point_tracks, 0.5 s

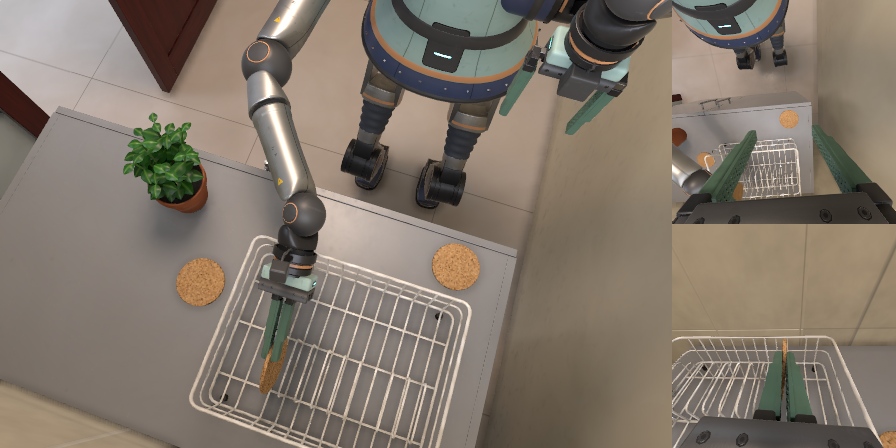R -103 205 757, -24 96 12, -94 -26 21, 5. L 275 -146 636, 0 31 95, 95 30 -10, 80. Camera 1789, 0 -31 -95
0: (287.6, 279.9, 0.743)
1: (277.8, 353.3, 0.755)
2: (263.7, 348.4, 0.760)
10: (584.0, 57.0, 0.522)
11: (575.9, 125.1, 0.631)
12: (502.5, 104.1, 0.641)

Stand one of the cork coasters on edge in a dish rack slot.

0: (293.2, 287.2, 0.800)
1: (282.8, 354.9, 0.813)
2: (272.1, 351.3, 0.817)
10: (583.9, 56.8, 0.522)
11: (575.9, 124.9, 0.631)
12: (502.5, 104.0, 0.641)
